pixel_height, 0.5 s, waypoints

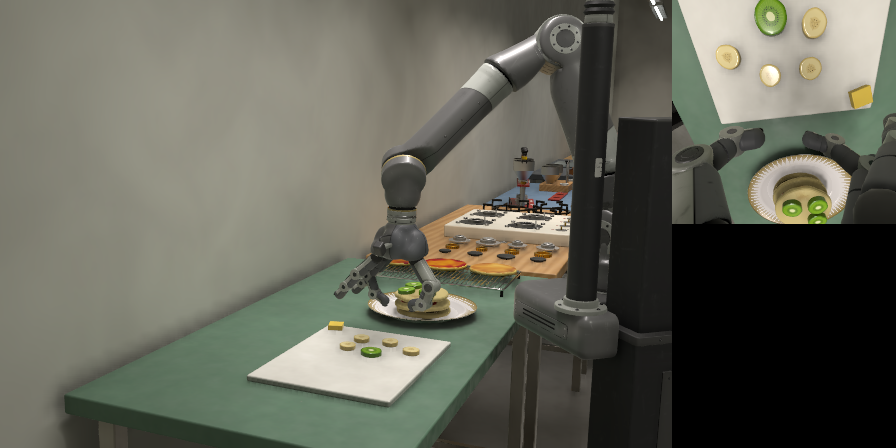R 131 440 1550, -2 100 1, -82 -2 57, 45, tips 0 -35 158, 30 124 157, 0 33 160, -30 123 159. Base. Camera 510, 0 17 99, 100 -1 0

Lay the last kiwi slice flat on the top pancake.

R374332049500566500499t500500500i500500501m500500500r500502498 B500500500
